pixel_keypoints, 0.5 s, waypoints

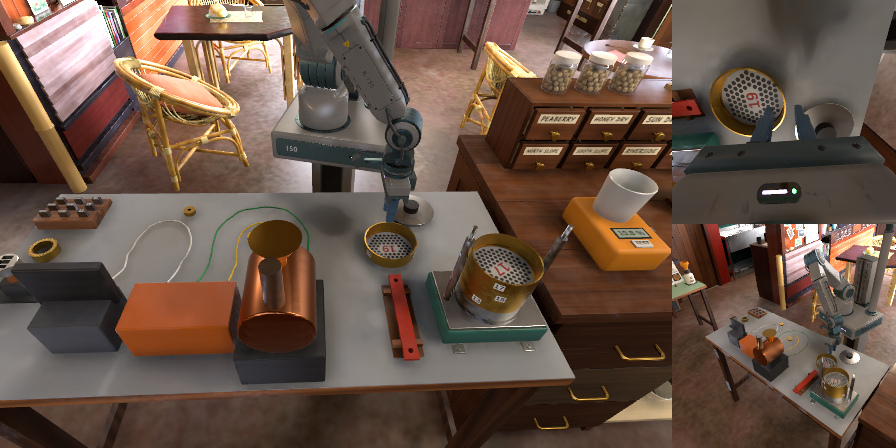R 130 -29 889, -3 72 69, -4 -69 72, 30. Base. Camera 659, 3 -72 -69

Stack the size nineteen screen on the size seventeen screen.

R557443539551510535548490534
